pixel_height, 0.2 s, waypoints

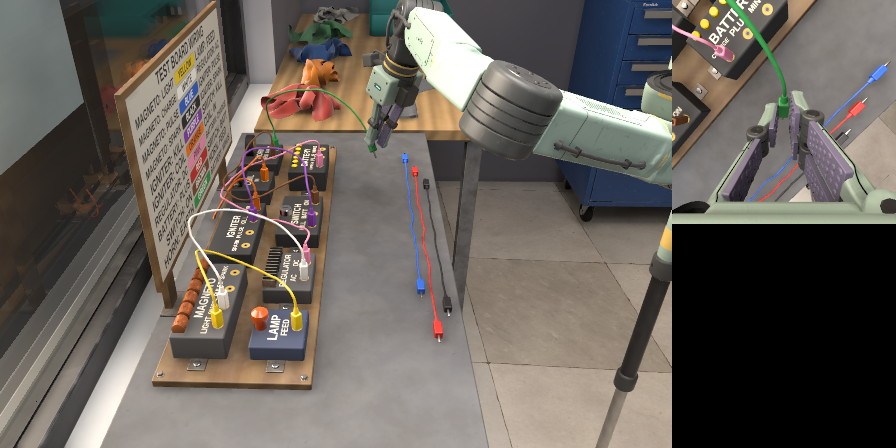R 69 471 1093, -26 94 22, 77 6 64, 11. Base. Camera 594, -1 52 85, 100 2 0

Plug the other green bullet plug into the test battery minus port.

R368129126516496511489
